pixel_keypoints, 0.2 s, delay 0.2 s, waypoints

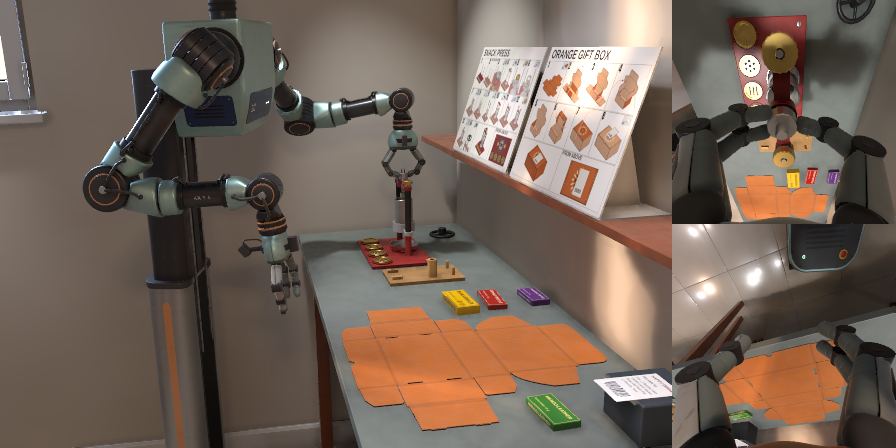R -103 158 1473, 18 96 23, 13 -26 96, 74, tips 0 -46 145, 12 45 147, -12 45 147. L 207 -143 2125, 4 97 25, 100 -5 4, 23, tips 0 20 129, 12 -19 131, -12 -20 131. Base. Camera 645, -4 -97 -25

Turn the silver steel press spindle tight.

R440529500446622498455597502t500500500i500500500m500500500 L565370500571426509561430492t500502500i500497500m500497500 B500500500
